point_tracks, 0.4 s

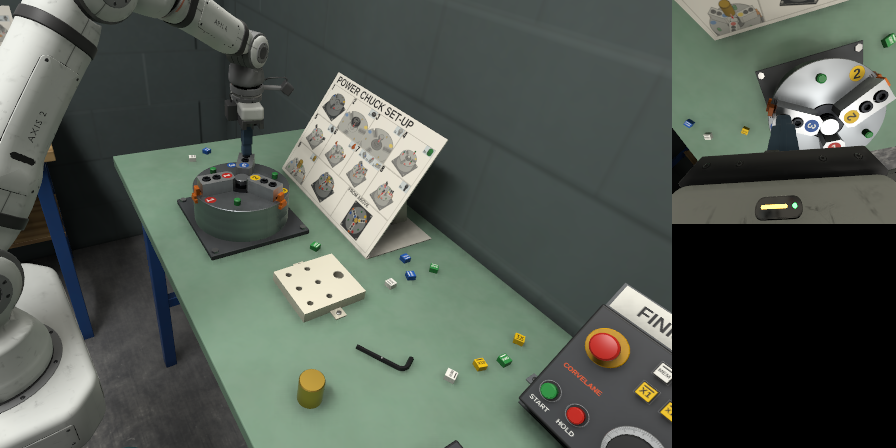R -205 -172 1023, -12 81 58, 38 58 -72, 0. Base. Camera 1474, 12 -81 -58
0: (245.9, 97.5, 0.953)
1: (244.6, 146.2, 1.030)
2: (246.6, 150.2, 1.016)
base: (0.000, 0.000, 0.000)

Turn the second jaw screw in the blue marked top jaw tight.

0: (245.9, 102.8, 0.960)
1: (243.4, 150.9, 1.036)
2: (247.9, 154.6, 1.024)
